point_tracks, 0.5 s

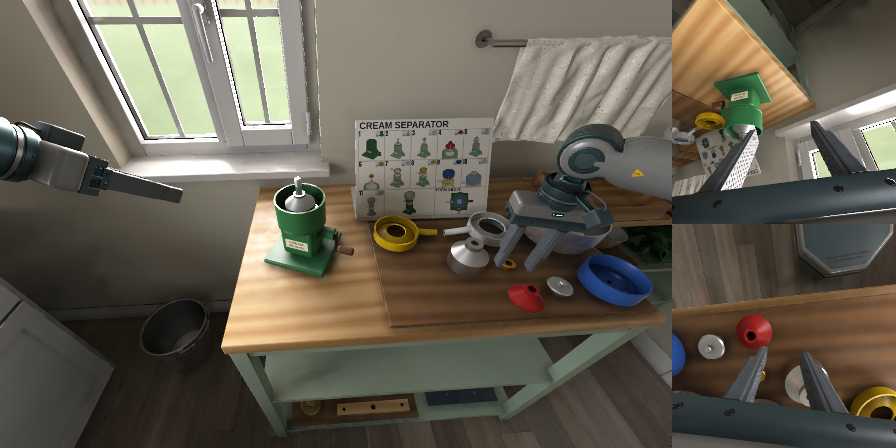R 388 82 597, -1 75 66, -98 -13 13, 51. L -314 -61 476, 29 10 95, -91 -28 31, 80. Base. Camera 577, 0 -75 -67
0: (542.4, 218.8, 0.517)
1: (531.5, 263.3, 0.592)
2: (496.6, 258.3, 0.601)
10: (69.6, 166.7, 0.361)
11: (133.8, 180.8, 0.491)
12: (174.6, 194.5, 0.460)
base: (0.000, 0.000, 0.000)

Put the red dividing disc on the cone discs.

0: (569.4, 242.5, 0.530)
1: (556.5, 283.5, 0.603)
2: (521.3, 277.6, 0.615)
10: (69.9, 166.7, 0.362)
11: (133.9, 180.8, 0.491)
12: (174.8, 194.5, 0.460)
